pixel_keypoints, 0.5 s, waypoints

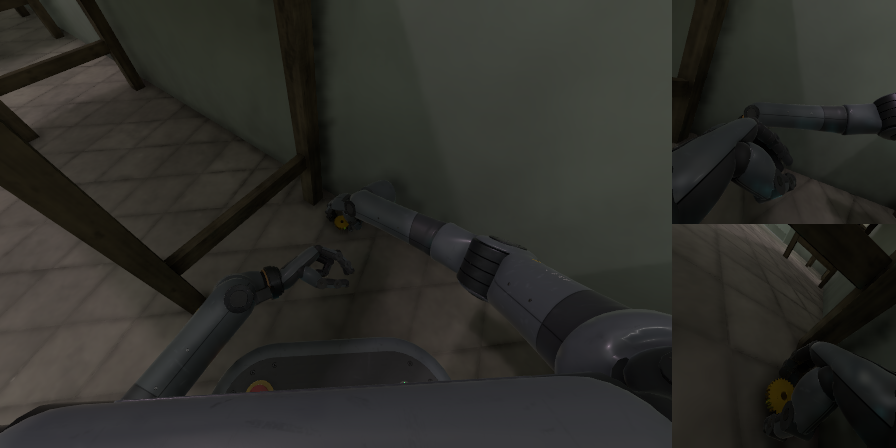R 18 -7 911, 0 56 83, -78 -52 35, 58, tips 17 9 124, 27 84 125, 6 84 125, -13 40 67. L 18 110 588, 89 39 24, -28 87 -41, 11, tips 17 -33 123, 25 -60 124, 6 -60 125, -13 -40 67. Base. Head -3 56. Camera 775, 0 -56 -83

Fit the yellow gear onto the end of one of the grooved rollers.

R505459500513502502497487497t500506500i500494500m500494500r500500501 L455545500505584502509567498t500500500i500500500m500500500r500500500 E500500
